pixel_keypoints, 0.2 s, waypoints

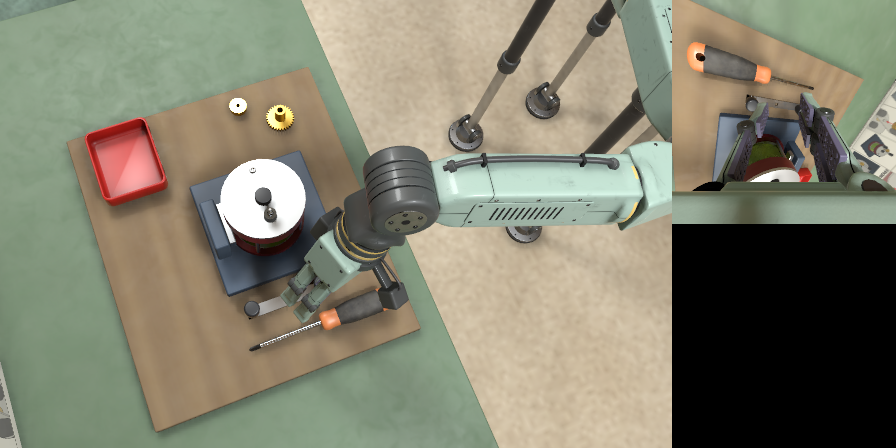R -29 86 888, -38 48 79, -68 44 -59, 40. Base. Camera 1752, 7 -32 -95

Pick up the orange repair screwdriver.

R536538506507600498465607495 B500500500
